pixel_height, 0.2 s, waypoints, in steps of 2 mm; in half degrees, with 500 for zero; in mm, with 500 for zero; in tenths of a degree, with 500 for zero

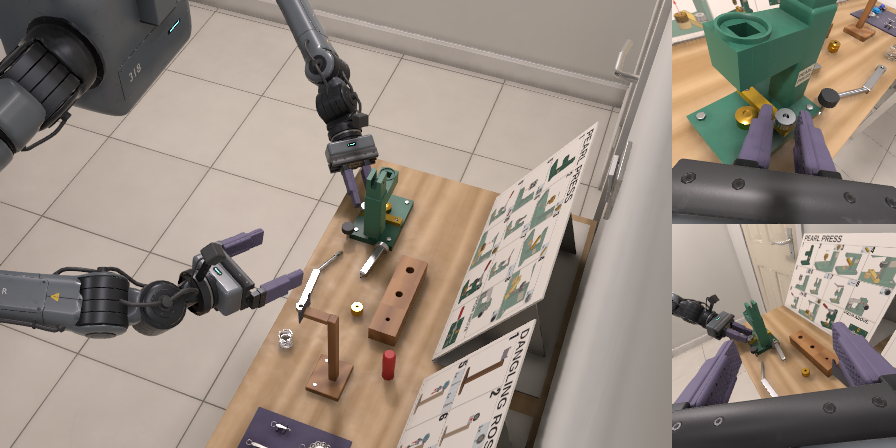R -99 1057 856, 77 21 61, 62 0 -78, 94. L 53 1272 1182, 27 42 -86, -95 0 -30, 25. Base. Camera 2114, 0 75 66, 100 0 0

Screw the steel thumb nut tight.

R274258529 L363199422500500500500 B500500500
